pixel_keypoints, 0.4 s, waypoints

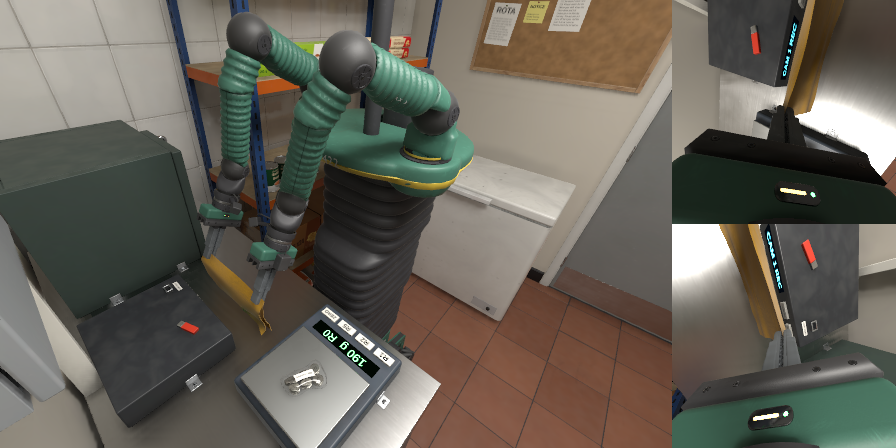R -365 85 876, -35 91 21, -58 -4 -81, 3. L -193 183 751, -35 91 21, 58 4 81, 3. Base. Camera 742, 4 -82 -58

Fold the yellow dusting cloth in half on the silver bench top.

R389487511374543493365541484 L440544514422608491413608482 B500500500
